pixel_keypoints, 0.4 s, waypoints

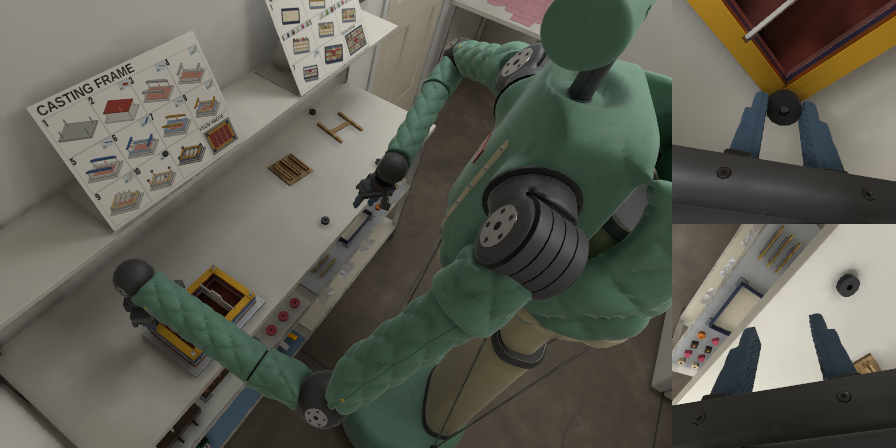R 90 -68 1477, -35 45 82, -89 12 -45, 45. L -477 249 1179, -12 62 78, 13 79 -60, 29. Base. Camera 2027, 12 -62 -78

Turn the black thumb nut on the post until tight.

R542439500 L307608500310649503324634496 B500500500
